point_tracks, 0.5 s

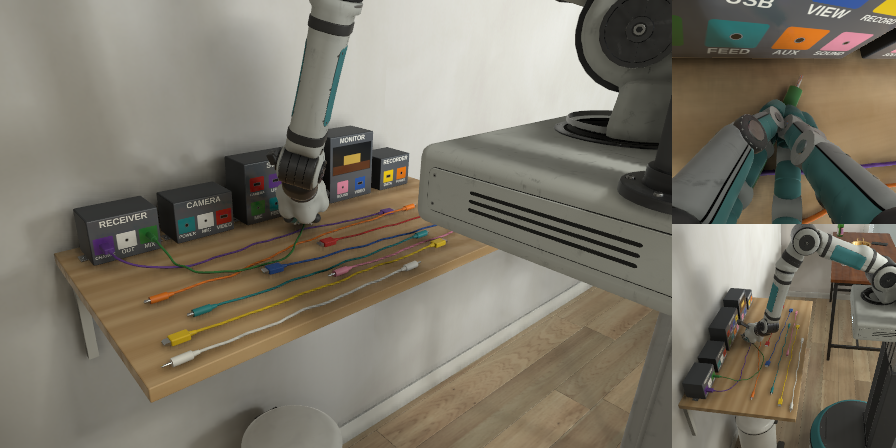R -70 -19 1094, -4 31 95, 95 30 -5, 5, tips 0 -10 151, 6 -1 150, 9 8 152, -2 9 151, -7 -3 151. Base. Camera 1336, 1 -93 -38
0: (301.2, 193.4, 0.980)
1: (296.7, 212.4, 1.095)
2: (307.8, 215.8, 1.094)
3: (0.000, -0.010, 0.151)
4: (0.006, -0.001, 0.150)
5: (0.009, 0.008, 0.152)
6: (-0.002, 0.009, 0.151)
7: (-0.007, -0.003, 0.151)
base: (0.000, 0.000, 0.000)

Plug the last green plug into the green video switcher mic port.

0: (301.6, 180.6, 0.972)
1: (281.7, 196.7, 1.088)
2: (324.0, 209.6, 1.083)
3: (0.000, 0.034, 0.111)
4: (-0.048, 0.015, 0.091)
5: (-0.030, -0.041, 0.089)
6: (0.030, -0.041, 0.090)
7: (0.048, 0.014, 0.091)
